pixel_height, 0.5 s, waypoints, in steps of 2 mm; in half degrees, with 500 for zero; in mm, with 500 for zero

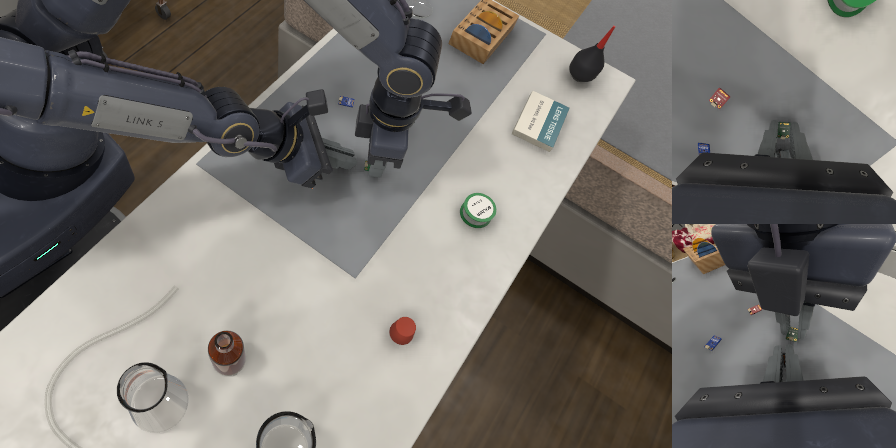R 89 696 478, 76 61 23, 28 0 -96, 4. L 137 696 473, -1 100 0, -10 0 -100, 17. Camera 1517, 9 88 46, 99 -10 0

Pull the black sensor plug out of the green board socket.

R345159409500500500530 L375164407500501500529
